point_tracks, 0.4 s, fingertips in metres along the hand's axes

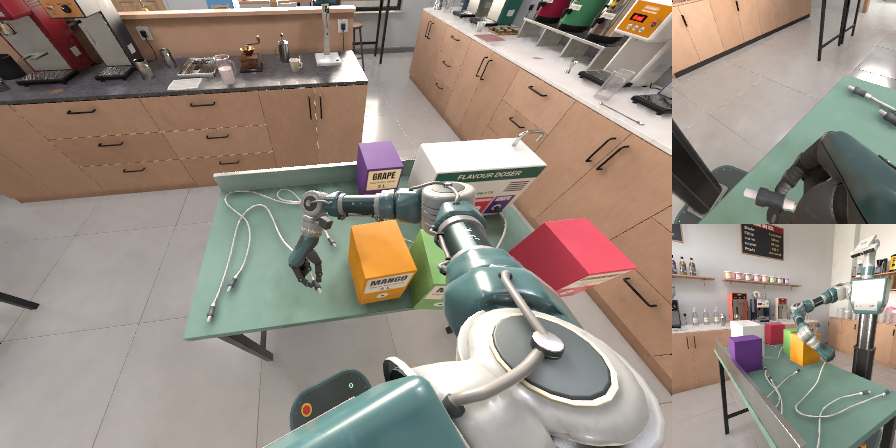R -63 164 646, 38 86 34, -86 46 -21, 2, tips 15 35 123, 16 60 125, 7 45 62, -10 43 56, -22 42 51. Base. Camera 686, 0 -61 -80
0: (294.9, 245.5, 0.605)
1: (316.6, 278.0, 0.648)
2: (309.8, 282.0, 0.643)
3 thumb: (0.015, 0.035, 0.123)
4 index: (0.016, 0.060, 0.125)
5 middle: (0.007, 0.045, 0.062)
6 ring: (-0.010, 0.043, 0.056)
7 little: (-0.022, 0.042, 0.051)
base: (0.000, 0.000, 0.000)

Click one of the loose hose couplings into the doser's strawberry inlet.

0: (298.3, 236.5, 0.624)
1: (321.9, 265.7, 0.672)
2: (316.5, 269.8, 0.668)
3 thumb: (0.016, 0.046, 0.120)
4 index: (0.018, 0.049, 0.121)
5 middle: (0.007, 0.046, 0.062)
6 ring: (-0.010, 0.044, 0.055)
